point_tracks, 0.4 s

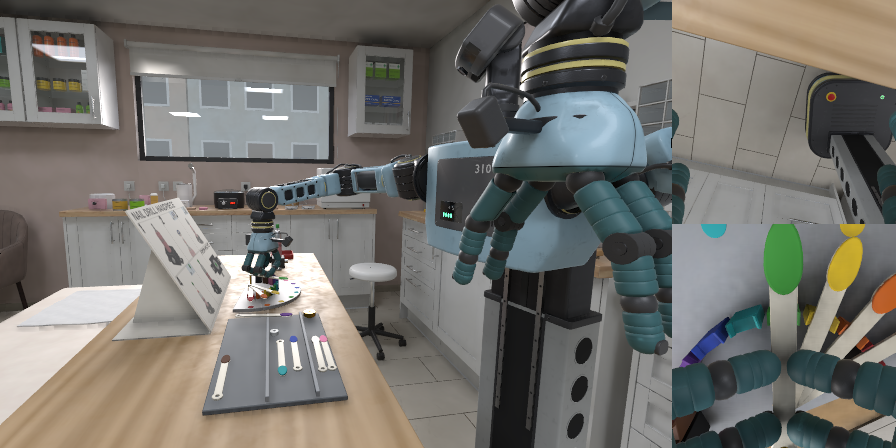R -201 152 987, -1 99 13, -38 12 -92, 2, tips 19 -9 109, 19 9 109, -19 9 109, -19 -9 109. L 156 47 259, -1 99 14, -42 -13 90, 112, tips 19 66 131, 19 -66 131, -19 -66 131, -19 66 131. Base. Camera 336, 1 -99 -13
0: (261.7, 235.3, 0.971)
1: (264.8, 276.8, 0.997)
2: (260.3, 278.9, 0.977)
3: (0.019, -0.009, 0.109)
4: (0.019, 0.009, 0.109)
5: (-0.019, 0.009, 0.109)
6: (-0.019, -0.009, 0.109)
10: (565.1, 118.1, 0.242)
11: (478.2, 266.5, 0.318)
12: (662.3, 321.9, 0.199)
13: (0.019, 0.066, 0.131)
14: (0.019, -0.066, 0.131)
15: (-0.019, -0.066, 0.131)
16: (-0.019, 0.066, 0.131)
base: (0.000, 0.000, 0.000)

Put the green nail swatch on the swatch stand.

0: (262.1, 244.1, 0.975)
1: (264.9, 285.3, 1.000)
2: (260.8, 287.3, 0.982)
3: (0.019, -0.007, 0.107)
4: (0.019, 0.007, 0.107)
5: (-0.019, 0.007, 0.107)
6: (-0.019, -0.007, 0.107)
10: (565.2, 118.2, 0.242)
11: (478.0, 266.5, 0.317)
12: (662.1, 322.3, 0.199)
